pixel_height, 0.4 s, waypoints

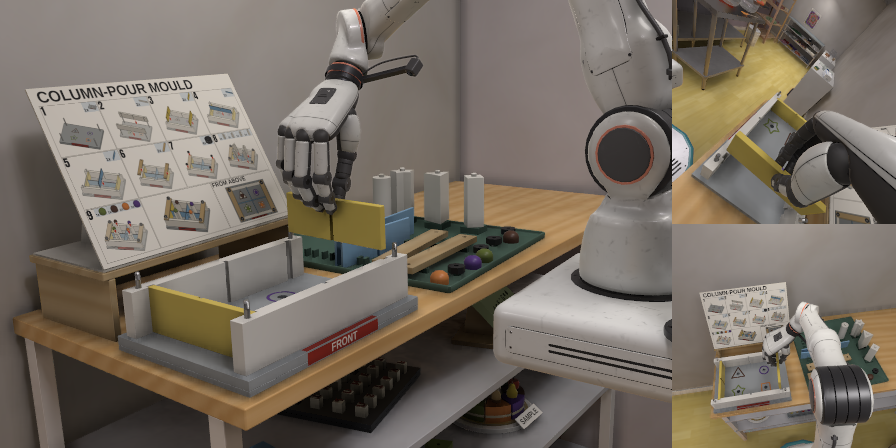R -16 248 1208, 1 100 1, -58 2 -82, 7, tips 22 52 176, 29 82 178, 5 79 178, -17 76 172, -39 78 155. Base. Camera 426, -1 23 97, 100 4 0

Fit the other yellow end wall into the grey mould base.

R331202173500500500493t499516494i499490497m500495498r500498499l500501500 B500500500
